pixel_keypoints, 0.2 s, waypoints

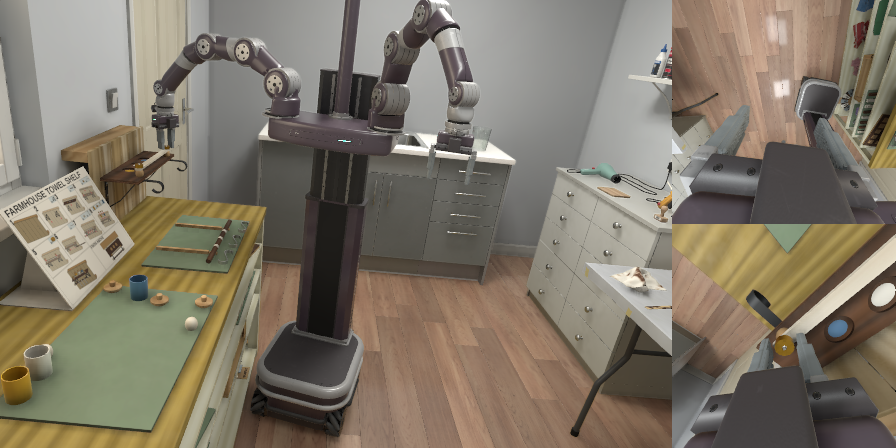R -681 -315 1921, -10 93 37, -55 25 -79, 36. L 312 -132 1334, -10 93 37, -96 -18 20, 94. Base. Camera 739, 10 -93 -37

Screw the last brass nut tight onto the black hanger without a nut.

R330337500334380497326383503 B500500500
